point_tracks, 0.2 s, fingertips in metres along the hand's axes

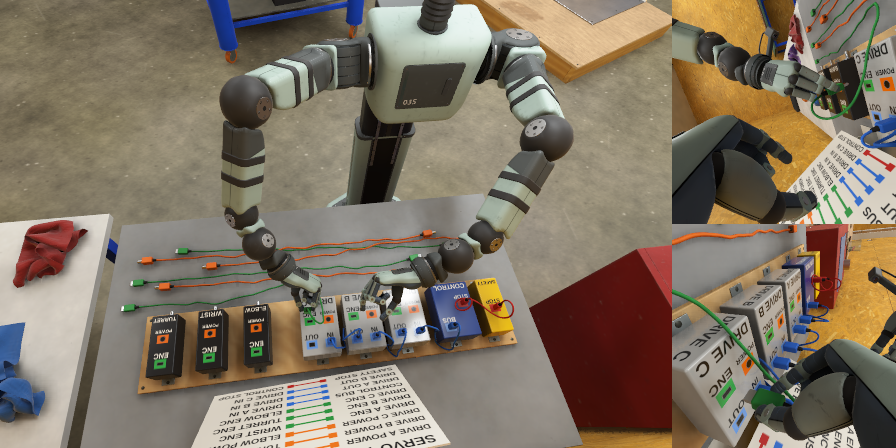R -66 196 833, 0 92 40, 100 -2 6, 6, tips 14 25 105, 13 51 105, 6 38 53, -8 36 47. L 79 181 737, -43 90 7, 90 43 1, 20, tips 12 -17 105, 12 -62 105, 5 -36 62, -8 -34 55. Base. Camera 1778, 4 -49 -87
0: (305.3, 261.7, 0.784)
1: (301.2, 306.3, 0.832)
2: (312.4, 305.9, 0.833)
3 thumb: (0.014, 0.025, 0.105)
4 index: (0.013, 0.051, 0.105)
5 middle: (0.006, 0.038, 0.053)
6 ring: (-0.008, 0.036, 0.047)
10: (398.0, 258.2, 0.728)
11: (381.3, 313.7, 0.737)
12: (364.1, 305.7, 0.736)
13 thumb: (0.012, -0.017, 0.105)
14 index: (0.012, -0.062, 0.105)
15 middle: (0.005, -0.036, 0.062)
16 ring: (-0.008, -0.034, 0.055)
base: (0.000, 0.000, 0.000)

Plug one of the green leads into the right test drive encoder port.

0: (307.8, 268.7, 0.808)
1: (307.6, 314.1, 0.847)
2: (315.9, 313.1, 0.849)
3 thumb: (0.015, 0.038, 0.102)
4 index: (0.015, 0.039, 0.102)
10: (397.0, 259.0, 0.728)
11: (380.4, 314.6, 0.737)
12: (363.3, 306.6, 0.736)
